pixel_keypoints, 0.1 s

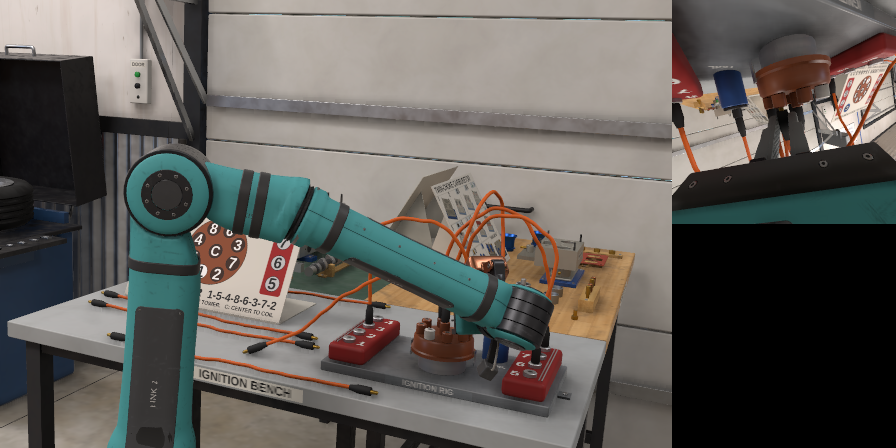R 233 173 1395, -20 14 97, -98 0 -20, 14. Base. Camera 539, 5 -98 -18

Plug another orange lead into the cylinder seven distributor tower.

R655650502633652501622652503 B500500500
